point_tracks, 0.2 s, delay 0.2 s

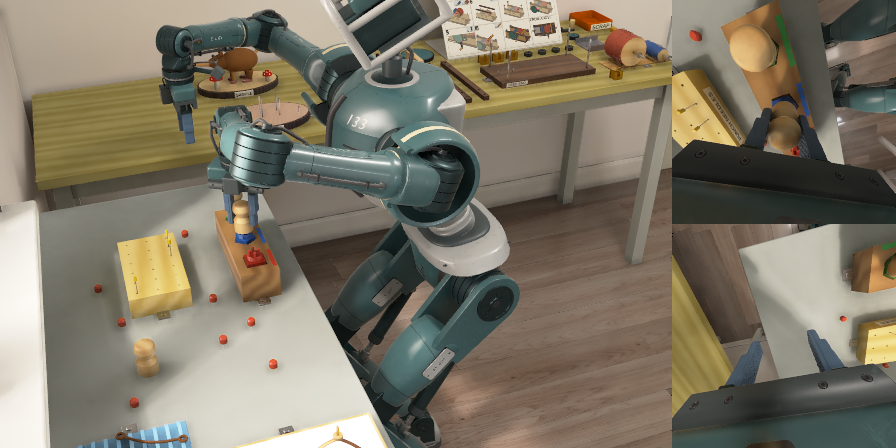R -334 -207 1852, 3 85 52, 33 48 -81, 64. L -186 -13 1654, 3 85 53, 97 11 -22, 36. Base. Camera 970, -2 -85 -53
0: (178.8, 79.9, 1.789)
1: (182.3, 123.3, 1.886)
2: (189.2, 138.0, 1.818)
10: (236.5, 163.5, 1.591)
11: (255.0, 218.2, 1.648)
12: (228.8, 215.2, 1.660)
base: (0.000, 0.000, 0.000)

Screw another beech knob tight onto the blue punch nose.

0: (178.7, 80.0, 1.789)
1: (182.2, 123.3, 1.886)
2: (189.1, 138.1, 1.818)
10: (236.9, 167.7, 1.596)
11: (252.9, 221.9, 1.654)
12: (231.4, 219.4, 1.664)
